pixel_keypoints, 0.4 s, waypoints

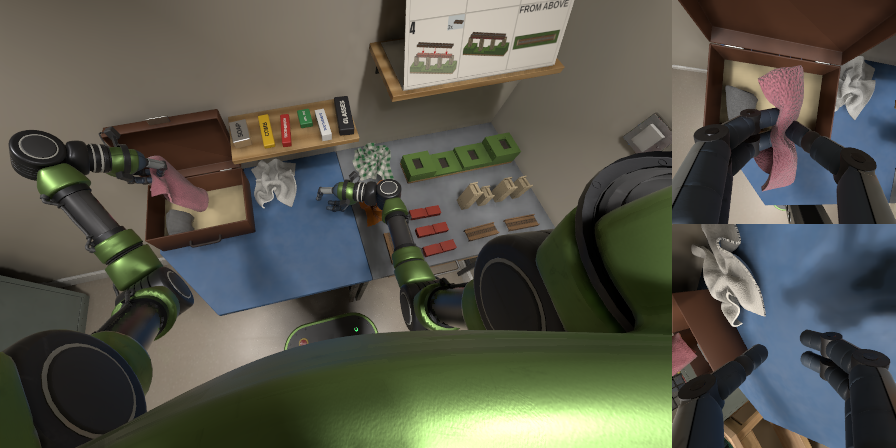R -37 -78 952, -63 17 76, 74 44 51, 31, tips 0 -24 146, 12 24 147, -12 23 147. L -481 -133 740, 3 6 100, 96 -28 -1, 3, tips 0 9 142, 12 -10 145, -12 -10 144. Base. Camera 939, 0 -41 -91

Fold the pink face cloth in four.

R511452500484461503493469497t500500500i500500500m500501500 L296415565330435554325437554t500481489i500515493m500516492 B500500500
